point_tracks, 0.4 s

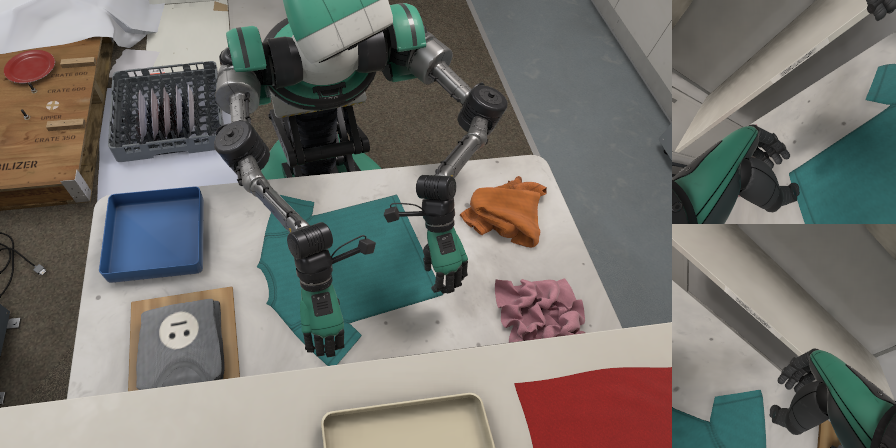R -11 216 1010, -2 53 85, 22 83 -51, 31, tips 15 24 125, 21 70 125, 4 70 126, -12 71 122, -28 73 109. L 217 118 1138, -1 53 85, -31 -81 50, 36, tips 15 -21 125, 21 -72 126, 4 -72 125, -12 -71 122, -28 -73 109. Base. Camera 1093, 2 -53 -85
0: (330.0, 308.5, 0.909)
1: (326.8, 320.2, 1.023)
2: (332.4, 344.3, 0.997)
3: (0.015, 0.024, 0.125)
4: (0.021, 0.070, 0.125)
5: (0.004, 0.070, 0.126)
6: (-0.012, 0.071, 0.122)
7: (-0.028, 0.073, 0.109)
10: (442.4, 249.8, 1.036)
11: (427.1, 265.2, 1.152)
12: (437.1, 286.7, 1.124)
13: (0.015, -0.021, 0.125)
14: (0.021, -0.072, 0.126)
15: (0.004, -0.072, 0.125)
16: (-0.012, -0.071, 0.122)
17: (-0.028, -0.073, 0.109)
base: (0.000, 0.000, 0.000)

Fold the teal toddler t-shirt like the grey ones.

0: (332.3, 320.9, 0.944)
1: (328.1, 331.5, 1.059)
2: (335.6, 354.7, 1.032)
3: (0.015, 0.023, 0.125)
5: (0.004, 0.070, 0.125)
6: (-0.012, 0.072, 0.122)
10: (439.9, 255.6, 1.056)
11: (425.4, 271.2, 1.171)
12: (434.3, 290.6, 1.145)
13: (0.015, -0.023, 0.125)
14: (0.021, -0.070, 0.126)
15: (0.004, -0.070, 0.125)
